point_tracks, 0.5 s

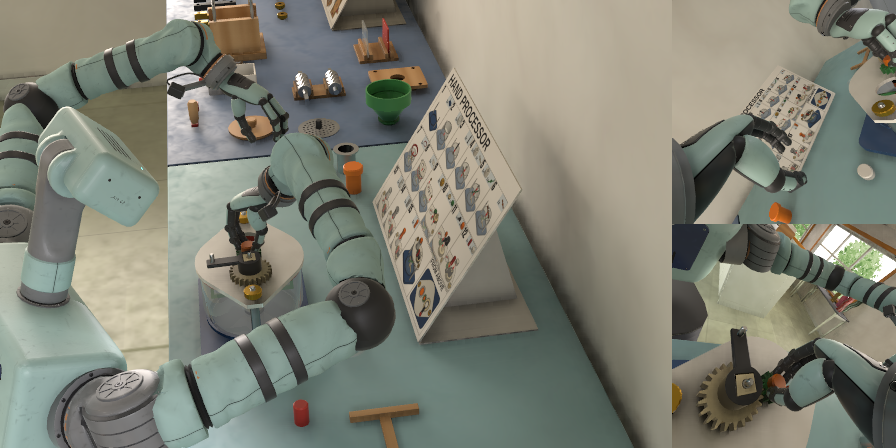R -136 32 1675, -2 85 52, -79 -33 51, 14, tips 13 25 104, 20 51 105, 5 51 105. L -121 -151 1844, 27 86 44, -88 4 47, 38, tips 13 -14 104, 20 -64 105, 5 -65 105. Base. Camera 1082, -4 -84 -55
0: (245.1, 175.9, 1.612)
1: (255.0, 247.5, 1.666)
2: (238.7, 240.0, 1.683)
3: (0.013, 0.025, 0.104)
4: (0.020, 0.051, 0.105)
5: (0.005, 0.051, 0.105)
10: (241.7, 69.7, 1.792)
11: (249.3, 135.7, 1.858)
12: (278.3, 132.9, 1.831)
13: (0.013, -0.014, 0.104)
14: (0.020, -0.064, 0.105)
15: (0.005, -0.065, 0.105)
base: (0.000, 0.000, 0.000)

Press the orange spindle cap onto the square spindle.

0: (245.4, 175.3, 1.612)
1: (252.1, 245.5, 1.670)
2: (242.1, 241.0, 1.680)
3: (0.015, 0.044, 0.097)
4: (0.018, 0.041, 0.101)
5: (0.005, 0.043, 0.101)
10: (242.2, 69.7, 1.792)
11: (249.7, 135.7, 1.859)
12: (278.7, 132.9, 1.832)
13: (0.014, -0.014, 0.104)
